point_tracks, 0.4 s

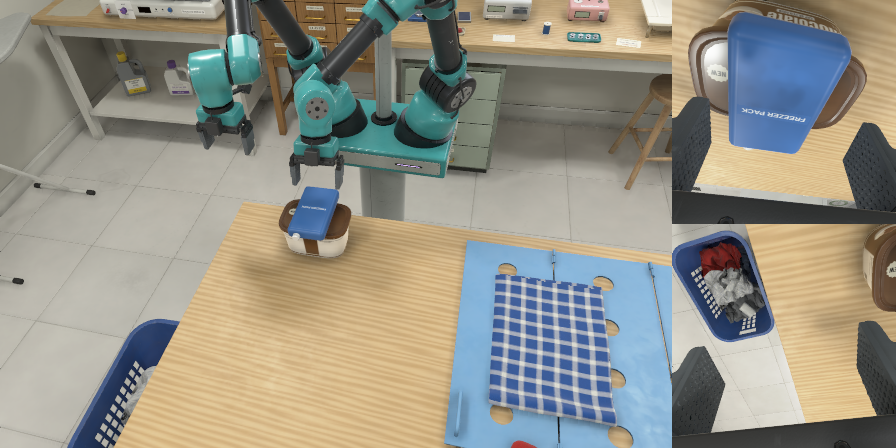R -252 -189 1259, 7 70 71, 95 16 -25, 94. L -44 -106 1279, 2 86 52, 97 10 -20, 94. Camera 1015, -7 -70 -71
0: (215.9, 98.5, 1.173)
1: (206.0, 139.7, 1.273)
2: (250.0, 145.5, 1.244)
10: (314.6, 131.3, 1.217)
11: (339.8, 180.8, 1.267)
12: (293.6, 176.7, 1.290)

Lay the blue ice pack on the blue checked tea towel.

0: (215.8, 98.5, 1.173)
1: (206.0, 139.7, 1.273)
2: (249.9, 145.5, 1.245)
10: (312.6, 131.7, 1.222)
11: (337.5, 181.2, 1.272)
12: (291.4, 177.0, 1.294)
